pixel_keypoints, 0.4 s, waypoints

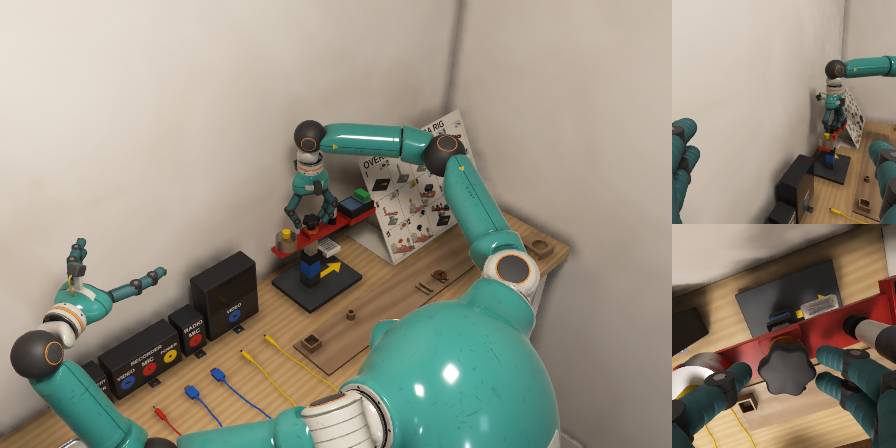R -61 -11 1734, -1 78 62, 88 -28 38, 48, tips 0 -33 145, 12 32 147, -12 32 147. L -376 66 1237, 27 -54 80, 95 27 -13, 126, tips 0 75 145, 12 -74 147, -12 -74 147. Base. Camera 1297, 2 -78 -62

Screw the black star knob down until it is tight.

R475431500472506490477478509t500501500i500500500m500500500 L245620500322573500245537500 B500500500
